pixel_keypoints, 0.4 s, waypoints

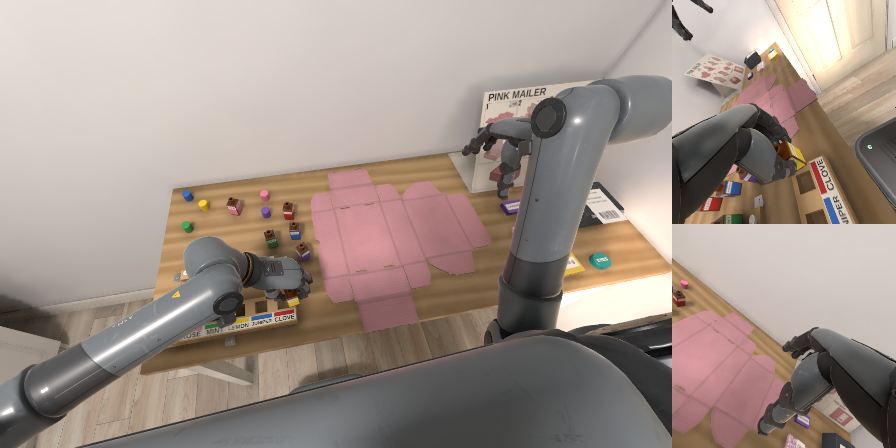R 291 -105 540, 0 56 83, -21 -81 54, 96, tips 17 -13 122, 29 106 123, 6 107 125, -18 107 121. L -102 159 634, 1 56 83, -95 26 -16, 23, tips 17 -28 123, 25 -68 124, 6 -68 125, -13 -41 58. Base. Camera 712, 0 -56 -83

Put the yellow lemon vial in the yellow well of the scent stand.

R683336501 L415569492425609490433593499t501485496i499508498m500508498r500500500
